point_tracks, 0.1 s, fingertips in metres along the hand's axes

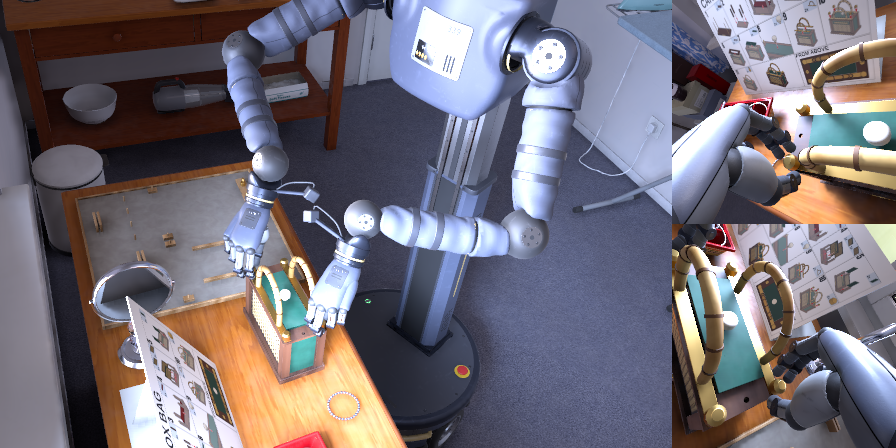R -175 89 1458, -9 74 67, -38 60 -71, 21, tips 15 29 124, 24 64 125, 6 65 125, -10 40 66, -22 39 60. L -27 189 1368, -9 74 66, 46 -56 69, 21, tips 15 -29 124, 24 -64 125, 6 -65 126, -10 -40 66, -22 -39 60. Base. Camera 1202, 9 -74 -67
0: (251.9, 223.4, 1.378)
1: (255.6, 259.6, 1.473)
2: (246.5, 272.2, 1.444)
3 thumb: (0.015, 0.029, 0.124)
4 index: (0.024, 0.064, 0.125)
5 middle: (0.006, 0.065, 0.125)
6 ring: (-0.010, 0.040, 0.066)
7 little: (-0.022, 0.039, 0.060)
10: (326.1, 277.3, 1.289)
11: (326.3, 312.8, 1.382)
12: (316.2, 326.6, 1.354)
13 thumb: (0.015, -0.029, 0.124)
14 index: (0.024, -0.064, 0.125)
15 middle: (0.006, -0.065, 0.126)
16 ring: (-0.010, -0.040, 0.066)
17 little: (-0.022, -0.039, 0.060)
base: (0.000, 0.000, 0.000)

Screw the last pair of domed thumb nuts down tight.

0: (251.9, 224.3, 1.380)
1: (255.6, 260.3, 1.475)
2: (246.4, 273.0, 1.445)
7 little: (-0.021, 0.039, 0.060)
10: (325.9, 277.8, 1.289)
11: (326.1, 313.3, 1.383)
12: (316.1, 327.1, 1.355)
